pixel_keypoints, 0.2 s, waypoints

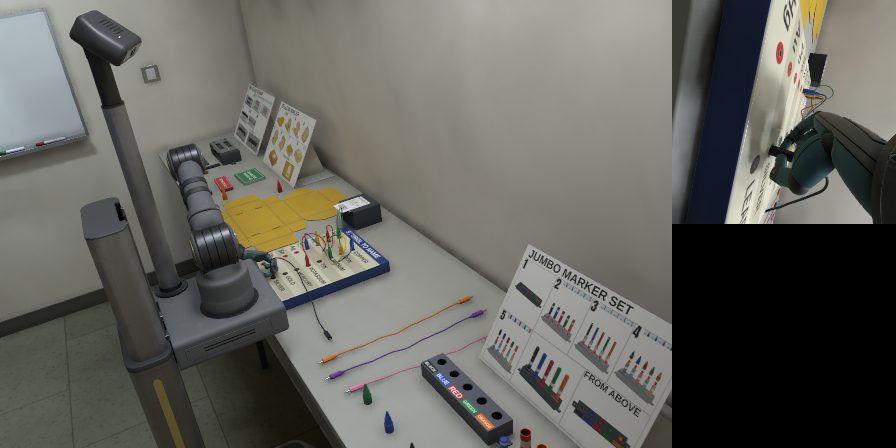R -189 156 1823, 71 69 -14, 58 -45 68, 2, tips 13 29 89, 15 48 93, 6 38 53. Base. Camera 981, -14 -88 -45

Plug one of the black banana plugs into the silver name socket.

R411535500436577502439574498t502508497i502491495m500500500 B500500500
